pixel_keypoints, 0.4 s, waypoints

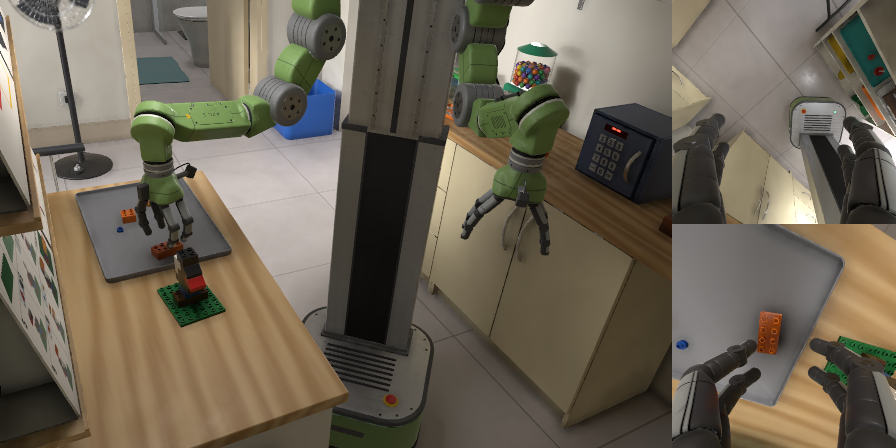R -372 19 1254, -7 85 53, 80 36 -48, 58, tips 19 -37 147, 18 37 147, -18 37 147, -18 -36 146. L 325 23 1102, -7 85 53, -96 -20 18, 126, tips 18 74 147, 18 -74 147, -18 -74 147, -18 74 147. Base. Camera 781, 7 -85 -53

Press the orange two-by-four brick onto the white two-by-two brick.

R323448527320508527335529523t500500500i500500500m500500500r500500500 L682434500 B500500500
